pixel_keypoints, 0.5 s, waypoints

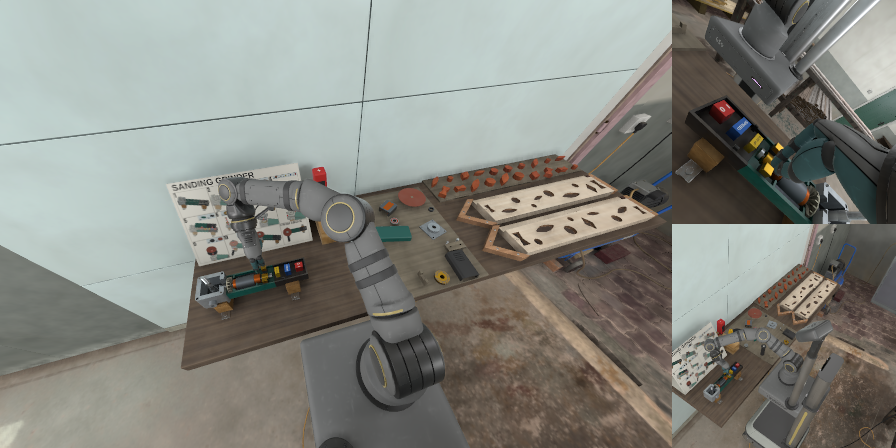R -213 113 642, 0 65 76, 26 73 -63, 0, tips 8 37 103, 16 41 105, 6 37 61. Base. Camera 675, 0 -65 -76

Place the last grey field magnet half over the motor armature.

R413520500425543523425573477t500464502i503541502m498534543 B500500500
